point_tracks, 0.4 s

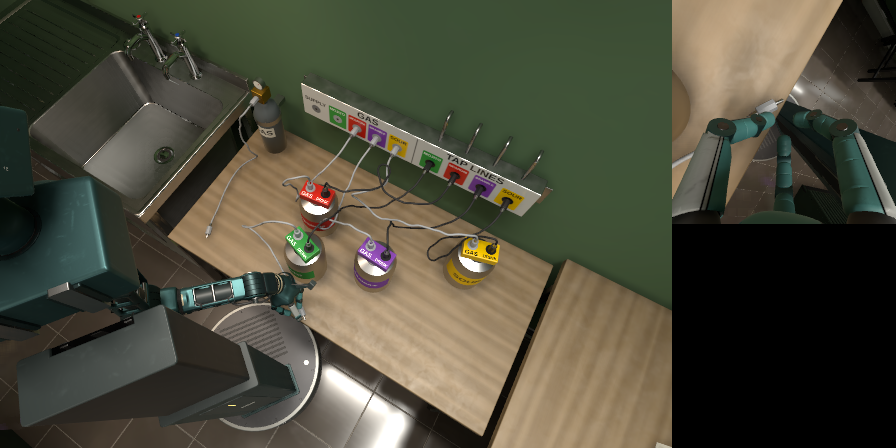R -128 271 1232, 24 69 69, -49 70 -53, 26, tips 0 -21 152, 19 11 152, -19 11 153. Base. Camera 1293, -2 -41 -91
0: (280.9, 288.2, 1.149)
1: (297.8, 304.3, 1.244)
2: (289.8, 316.4, 1.220)
3: (0.000, -0.021, 0.152)
4: (0.019, 0.011, 0.152)
5: (-0.019, 0.011, 0.153)
base: (0.000, 0.000, 0.000)

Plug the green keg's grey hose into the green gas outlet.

0: (281.3, 289.3, 1.148)
1: (298.2, 305.2, 1.243)
2: (290.1, 317.4, 1.219)
3: (0.000, -0.022, 0.152)
4: (0.019, 0.010, 0.152)
5: (-0.019, 0.010, 0.153)
base: (0.012, 0.000, 0.030)
